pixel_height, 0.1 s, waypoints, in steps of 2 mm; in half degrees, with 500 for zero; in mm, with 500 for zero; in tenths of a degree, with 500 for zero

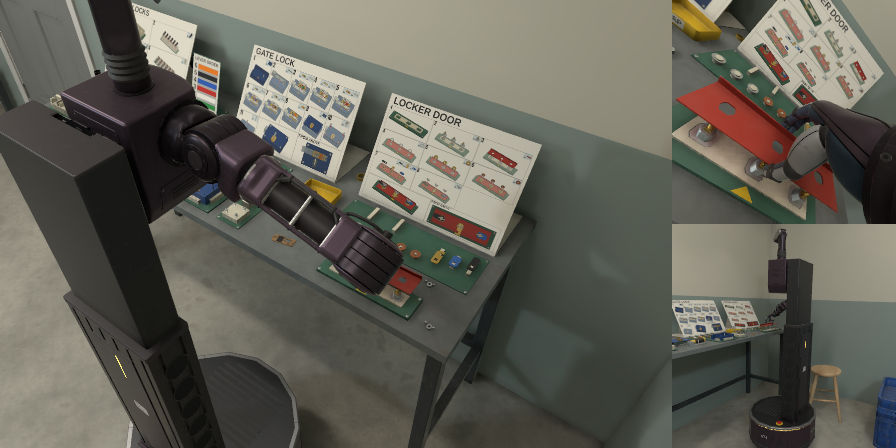R 92 941 866, 9 99 13, 58 -16 80, 52, tips 13 7 105, 20 72 106, 6 72 105, -8 35 49, -18 34 44. Base. Camera 1803, 0 68 73, 100 0 0

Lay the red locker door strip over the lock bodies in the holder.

R369268428499499500485t500507500i499497500m500497500r500500500l500500500 B500500500
